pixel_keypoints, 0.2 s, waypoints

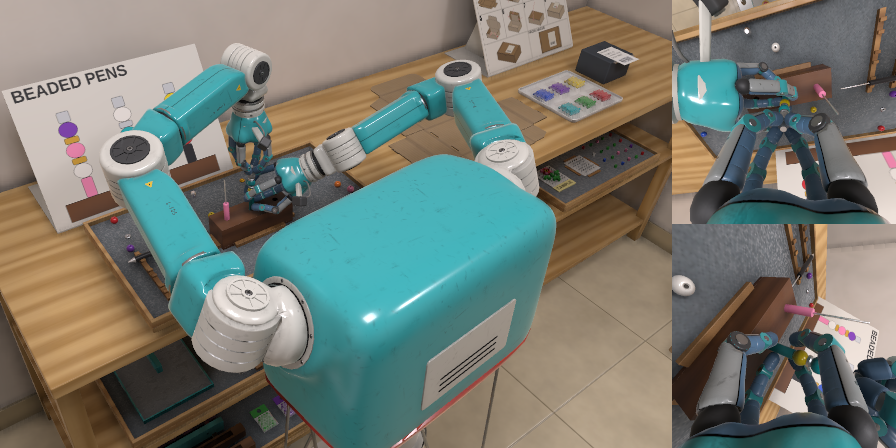R -169 -54 1332, -87 42 25, -41 -91 11, 21, tips 0 -18 123, 17 0 123, 0 16 123, -16 0 123. L -167 -113 1282, -5 76 65, -35 60 -72, 8, tips 0 10 123, 11 0 124, 0 -11 124, -10 0 123. Base. Camera 930, 6 -76 -65

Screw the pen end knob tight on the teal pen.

R467420500422476500412442501t500496500i504500500m500505500r494500501 L412334500413417502417409498t500494497i491500496m500508496r508500496 B500500500
